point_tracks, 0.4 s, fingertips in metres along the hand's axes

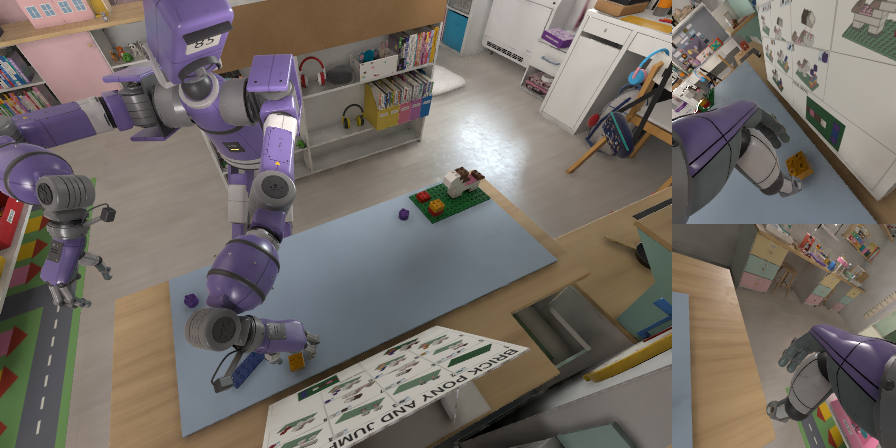R -536 143 690, 6 64 77, -34 73 -59, 51, tips 14 14 124, 23 80 126, 7 80 125, -10 40 66. L -91 286 672, 5 64 77, -96 23 -13, 51, tips 15 -14 125, 24 -80 125, 6 -80 125, -10 -40 66. Base. Camera 753, -5 -64 -77
0: (53.3, 257.3, 0.598)
1: (106.1, 274.0, 0.711)
2: (80.7, 301.4, 0.669)
3 thumb: (0.014, 0.014, 0.124)
4 index: (0.023, 0.080, 0.126)
5 middle: (0.007, 0.080, 0.125)
6 ring: (-0.010, 0.040, 0.066)
10: (283.0, 334.9, 0.580)
11: (276.8, 359.6, 0.668)
12: (308.9, 350.2, 0.677)
13 thumb: (0.015, -0.014, 0.125)
14 index: (0.024, -0.080, 0.125)
15 middle: (0.006, -0.080, 0.125)
16 ring: (-0.010, -0.040, 0.066)
base: (0.000, 0.000, 0.000)

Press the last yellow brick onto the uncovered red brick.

0: (53.6, 257.1, 0.598)
1: (106.5, 273.8, 0.711)
2: (80.8, 301.4, 0.669)
3 thumb: (0.015, 0.013, 0.124)
10: (283.7, 337.1, 0.585)
11: (277.4, 361.5, 0.672)
12: (309.3, 352.0, 0.681)
15 middle: (0.006, -0.079, 0.125)
